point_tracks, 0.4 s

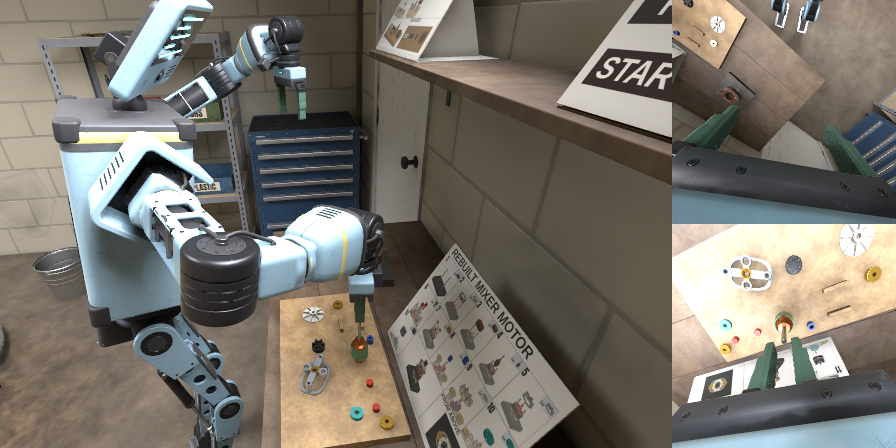R 51 191 808, 2 88 48, -1 -48 88, 20. L -127 -327 1082, 2 88 48, -54 -39 74, 110. Base. Camera 1547, -2 -88 -48
0: (358.8, 265.4, 0.751)
1: (359.0, 317.5, 0.791)
2: (357.7, 304.7, 0.826)
10: (287.8, 65.8, 1.025)
11: (281.4, 106.8, 1.131)
12: (301.7, 114.4, 1.034)
base: (0.000, 0.000, 0.000)

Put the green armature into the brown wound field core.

0: (358.8, 276.1, 0.764)
1: (359.0, 326.9, 0.804)
2: (357.8, 314.1, 0.839)
